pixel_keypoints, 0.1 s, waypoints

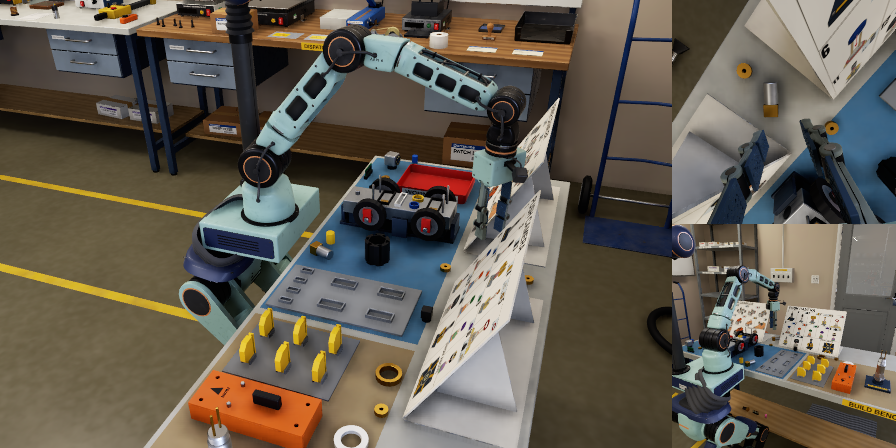R 345 4 1388, 2 85 52, -85 29 -44, 44. Base. Camera 848, -3 -86 -51

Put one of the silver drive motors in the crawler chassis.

R659455510664518509643530510 B500500500
